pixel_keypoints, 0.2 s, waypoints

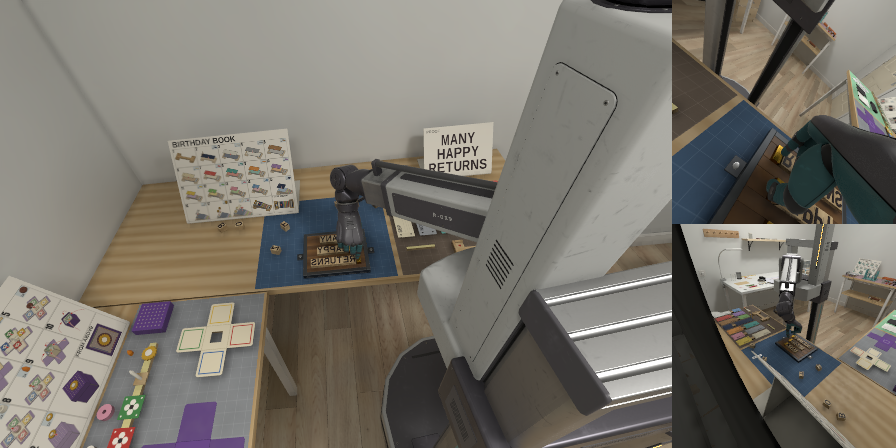R 63 75 1031, 7 59 80, 6 80 -60, 18, tips 15 23 122, 15 76 123, 6 36 87, -8 31 78, -18 32 70. Base. Camera 848, -8 -69 -72

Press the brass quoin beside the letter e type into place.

R518495481518520486520539480t500492500i500507500m500500500r500500500l500500500 B500500500
